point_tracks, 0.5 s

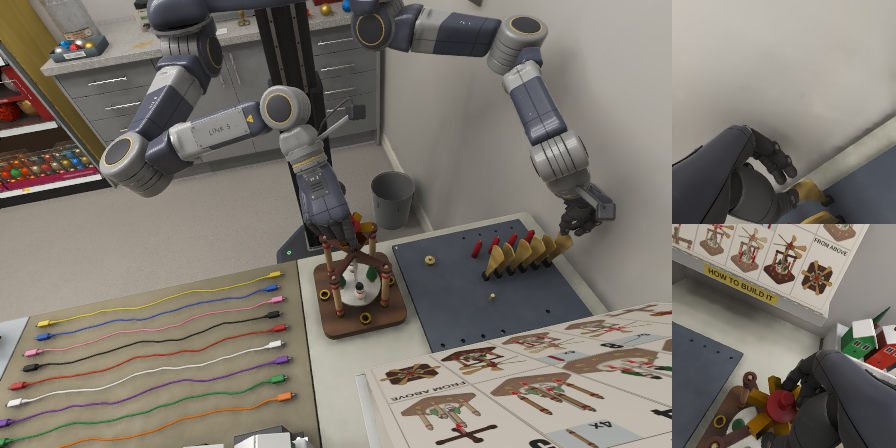R 27 8 602, 36 53 77, 16 78 -61, 33, tips 15 14 124, 15 80 125, 6 44 74, -10 40 66, -22 39 60. L 501 11 686, 10 65 76, -98 20 -5, 10, tips 15 -34 124, 24 -59 126, 7 -60 125, -10 -40 67, -21 -40 60. Base. Camera 708, -9 -65 -76
0: (324.7, 187.9, 0.510)
1: (346.6, 216.3, 0.619)
2: (351.9, 238.8, 0.586)
3: (0.015, 0.014, 0.124)
4: (0.015, 0.080, 0.125)
5: (0.006, 0.044, 0.074)
6: (-0.010, 0.040, 0.066)
7: (-0.022, 0.039, 0.060)
10: (600.6, 186.9, 0.595)
11: (564.0, 229.6, 0.685)
12: (577.5, 226.8, 0.687)
13: (0.015, -0.034, 0.124)
14: (0.024, -0.059, 0.126)
15: (0.007, -0.060, 0.125)
16: (-0.010, -0.040, 0.067)
17: (-0.021, -0.040, 0.060)
base: (0.000, 0.000, 0.000)

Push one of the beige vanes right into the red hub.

0: (324.7, 187.9, 0.510)
1: (346.6, 216.4, 0.618)
2: (351.9, 238.7, 0.586)
3: (0.014, 0.014, 0.124)
4: (0.015, 0.079, 0.125)
7: (-0.021, 0.039, 0.060)
10: (594.4, 196.5, 0.614)
11: (559.7, 236.8, 0.704)
12: (572.8, 234.0, 0.706)
13: (0.015, -0.034, 0.125)
14: (0.024, -0.058, 0.125)
15: (0.006, -0.059, 0.125)
16: (-0.010, -0.040, 0.066)
